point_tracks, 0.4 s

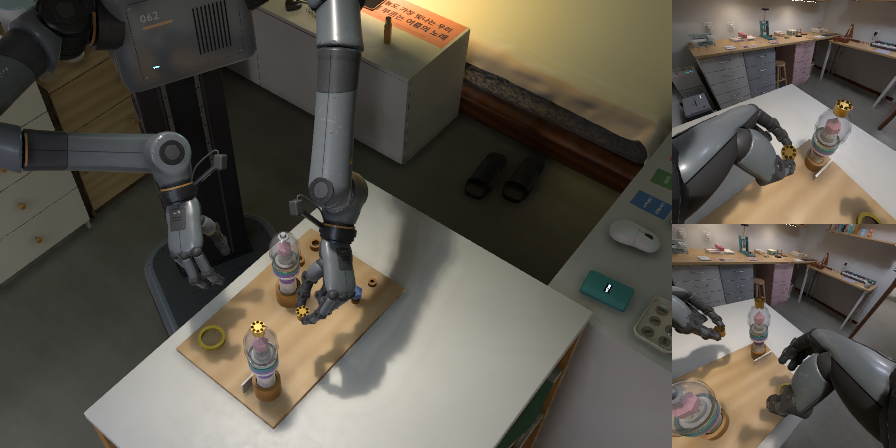R -214 73 1376, 43 60 67, -17 78 -60, 50, tips 17 13 123, 27 80 125, 6 80 124, -13 40 66. L -53 152 1337, -55 69 47, -49 -72 49, 7, tips 16 -31 123, 25 -64 124, 6 -44 64, -13 -41 57. Camera 1279, -1 -65 -76
0: (180.3, 223.2, 1.295)
1: (222.6, 247.5, 1.397)
2: (212.4, 278.9, 1.355)
3: (0.017, 0.013, 0.123)
4: (0.027, 0.080, 0.125)
5: (0.006, 0.080, 0.124)
6: (-0.013, 0.040, 0.066)
10: (342.6, 263.7, 1.280)
11: (301.6, 302.9, 1.343)
12: (308.6, 314.6, 1.331)
13: (0.016, -0.031, 0.123)
14: (0.025, -0.064, 0.124)
15: (0.006, -0.044, 0.064)
16: (-0.013, -0.041, 0.057)

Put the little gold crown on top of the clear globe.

0: (180.6, 222.8, 1.295)
1: (222.8, 247.2, 1.397)
2: (212.6, 278.7, 1.355)
10: (326.5, 199.0, 1.298)
11: (289.4, 247.6, 1.351)
12: (296.5, 255.0, 1.343)
13: (0.019, -0.042, 0.120)
14: (0.024, -0.054, 0.121)
15: (0.006, -0.045, 0.064)
16: (-0.013, -0.042, 0.057)
